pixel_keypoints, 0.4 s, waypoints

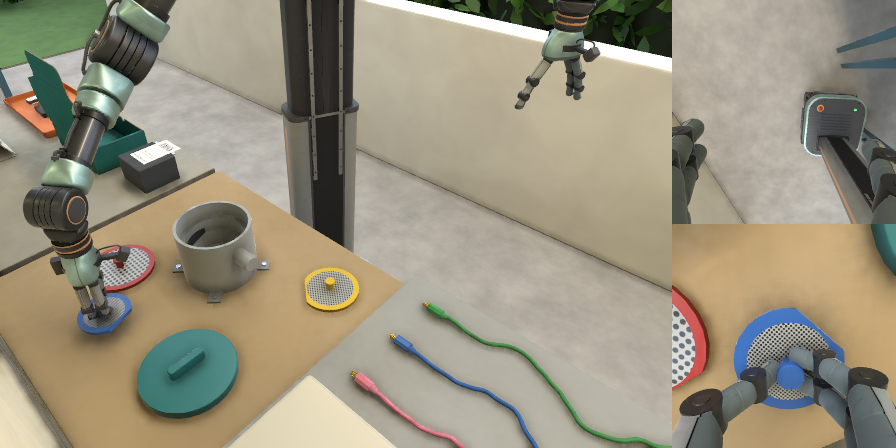R -454 156 917, 0 78 63, 32 60 -74, 6, tips 0 -10 145, 12 12 146, -12 13 146. L 469 -281 1045, 0 77 63, -93 24 -29, 126, tips 0 75 145, 12 -74 147, -12 -74 147. Base. Camera 752, -1 -78 -63

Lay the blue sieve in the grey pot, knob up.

R256501464279571465275582468t500510496i500492497m500492497 L726227500
